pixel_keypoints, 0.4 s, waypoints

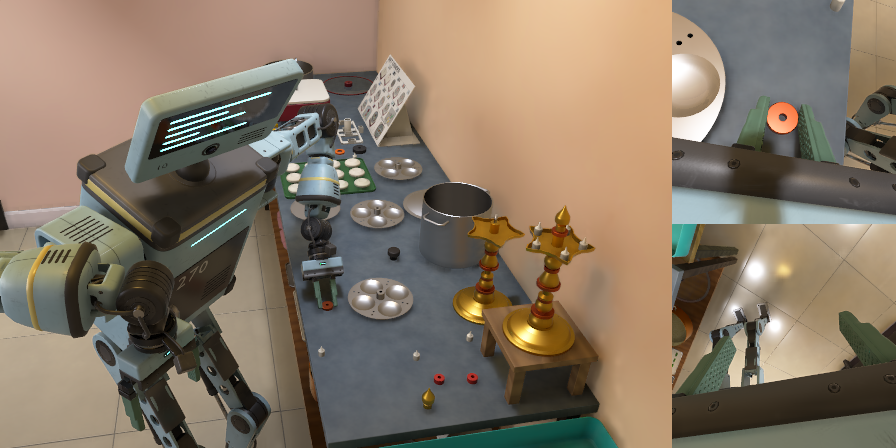R -267 272 1036, 0 84 54, -55 45 -70, 110. L -23 218 1804, 15 96 -23, -98 11 -17, 31. Base. Camera 1169, 0 -84 -54

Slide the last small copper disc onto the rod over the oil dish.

R320671500 L484545495487609497494609494 B500500500
